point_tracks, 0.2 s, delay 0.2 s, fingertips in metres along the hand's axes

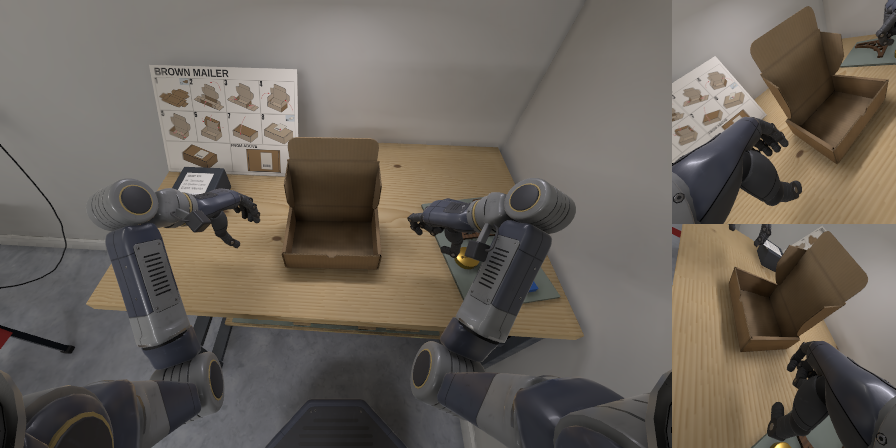R 206 41 625, 1 59 81, -72 -56 41, 31, tips 16 14 109, 16 77 108, 6 44 74, -10 40 66, -21 39 60. L -199 13 620, 23 60 77, -43 77 -47, 53, tips 15 -13 125, 21 -81 126, 4 -81 125, -12 -81 122, -28 -84 109. Base. Head 0 52. Camera 1473, 0 -62 -79
0: (445.8, 207.0, 0.528)
1: (439.2, 248.6, 0.614)
2: (419.4, 234.9, 0.635)
3 thumb: (0.016, 0.014, 0.109)
4 index: (0.016, 0.077, 0.108)
5 middle: (0.006, 0.044, 0.074)
6 ring: (-0.010, 0.040, 0.066)
7 little: (-0.021, 0.039, 0.060)
10: (212.4, 191.1, 0.528)
11: (233.4, 242.4, 0.603)
12: (252.9, 216.1, 0.637)
13 thumb: (0.015, -0.013, 0.125)
14 index: (0.021, -0.081, 0.126)
15 middle: (0.004, -0.081, 0.125)
16 ring: (-0.012, -0.081, 0.122)
17 little: (-0.028, -0.084, 0.109)
base: (0.000, 0.000, 0.000)
head: (0.000, 0.906)

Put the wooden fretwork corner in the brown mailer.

0: (477.5, 198.3, 0.562)
1: (467.3, 237.3, 0.650)
2: (449.6, 227.5, 0.668)
3 thumb: (0.016, 0.021, 0.107)
4 index: (0.016, 0.072, 0.106)
5 middle: (0.006, 0.044, 0.073)
7 little: (-0.021, 0.039, 0.058)
10: (212.6, 191.0, 0.528)
11: (233.6, 242.4, 0.603)
12: (253.1, 216.1, 0.637)
15 middle: (0.004, -0.081, 0.126)
16 ring: (-0.012, -0.082, 0.122)
17 little: (-0.027, -0.083, 0.109)
